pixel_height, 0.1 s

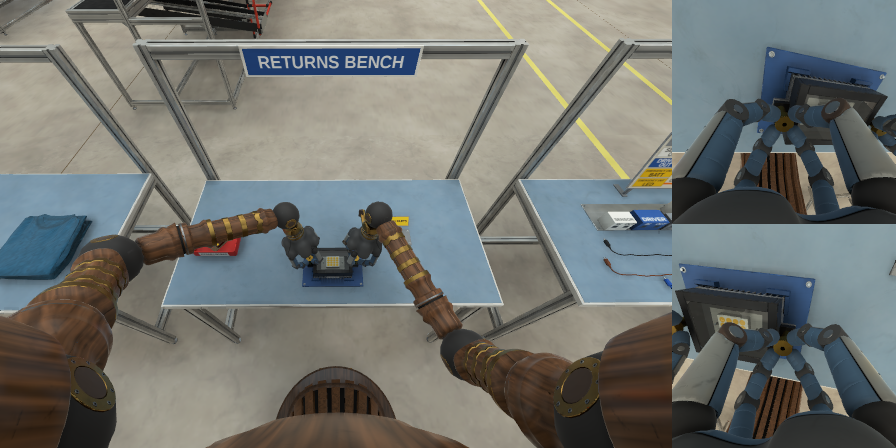R 80 940 483, -17 98 0, 76 13 -64, 22, tips 0 -22 178, 20 -1 177, -1 20 177, -22 -1 179. L -102 940 481, 17 99 0, 54 -10 84, 22, tips 0 22 177, 21 1 176, 1 -20 176, -20 0 176. Base. Camera 1024, 0 83 56, 100 0 0

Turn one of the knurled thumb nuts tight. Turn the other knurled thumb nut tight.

R355257084497517500501t500500500i501501500m500501500r500500499 L308257084503517500485t500497498i495500498m500503499r505500498 B500500500
